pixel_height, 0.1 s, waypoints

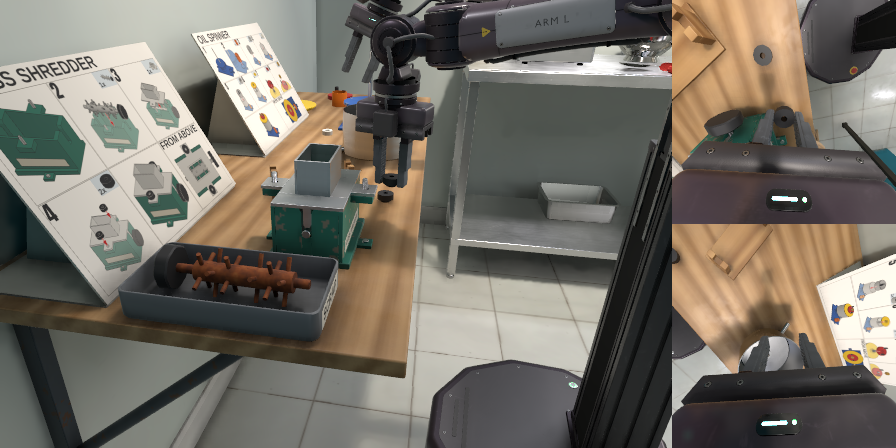R 46 154 1065, -37 93 5, -79 -34 52, 42. L 91 272 746, 0 100 0, 87 0 -49, 28. Base. Camera 351, 0 43 90, 100 -1 0

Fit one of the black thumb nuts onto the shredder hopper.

R356071197500500499500 L385155121499416500489 B500501500
